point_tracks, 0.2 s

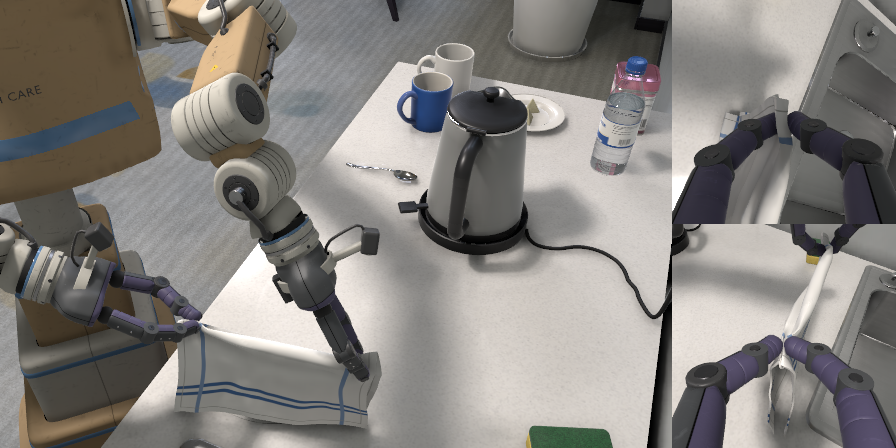R -173 112 817, 89 34 30, 4 59 -80, 0, tips 0 -9 147, 0 7 148. L 25 154 782, 45 85 27, 3 29 -96, 0, tips 0 9 147, 0 -7 147. Camera 1690, -2 -76 -65
0: (82.2, 286.6, 0.782)
1: (186.6, 313.2, 0.825)
2: (184.4, 325.4, 0.809)
3: (0.000, -0.009, 0.147)
4: (0.000, 0.007, 0.148)
10: (307.2, 272.5, 0.749)
11: (357.9, 366.6, 0.772)
12: (356.9, 357.9, 0.791)
13: (0.000, 0.009, 0.147)
14: (0.000, -0.007, 0.147)

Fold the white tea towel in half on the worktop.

0: (78.7, 290.6, 0.775)
1: (184.2, 317.2, 0.819)
2: (181.8, 329.5, 0.803)
3: (0.000, 0.006, 0.140)
4: (0.000, -0.013, 0.138)
10: (304.8, 277.5, 0.742)
11: (356.8, 372.2, 0.765)
12: (355.8, 363.3, 0.784)
13: (0.000, -0.006, 0.140)
14: (0.000, 0.013, 0.137)
